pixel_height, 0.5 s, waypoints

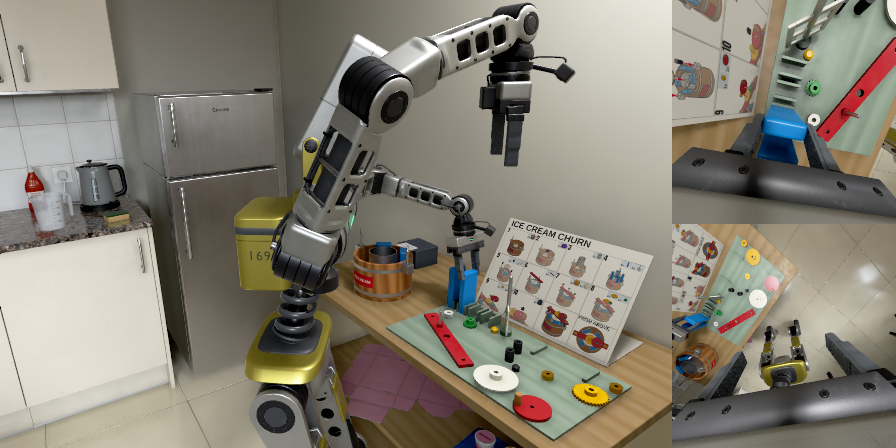R 291 137 825, 0 100 0, -13 0 -99, 110. L 386 577 1304, 11 98 -18, -84 0 -54, 54. Base. Camera 712, -1 30 95, 100 2 0

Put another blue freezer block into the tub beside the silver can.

L468258182500500500490 B500500500
